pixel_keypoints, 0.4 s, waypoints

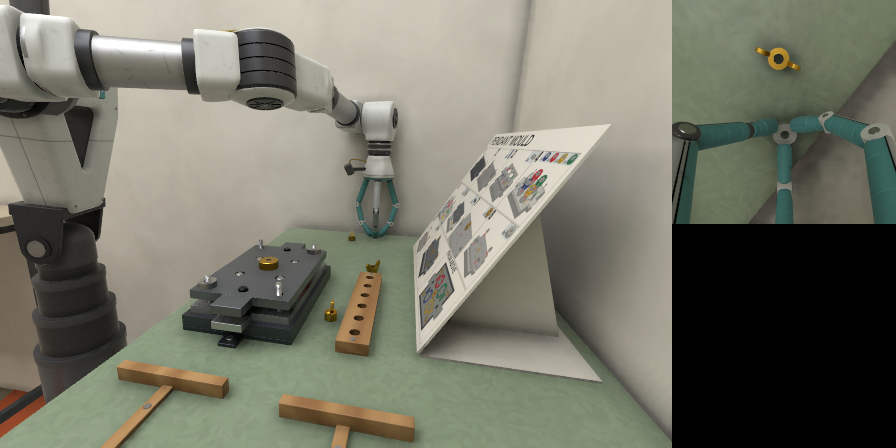R 104 26 874, -2 97 24, 14 -24 96, 16, tips 0 -13 197, 12 7 197, -14 9 198. Base. Camera 1066, 2 -97 -24

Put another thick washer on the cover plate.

R538402465535477453536470478t500528488i461481480m539476478 B500500500
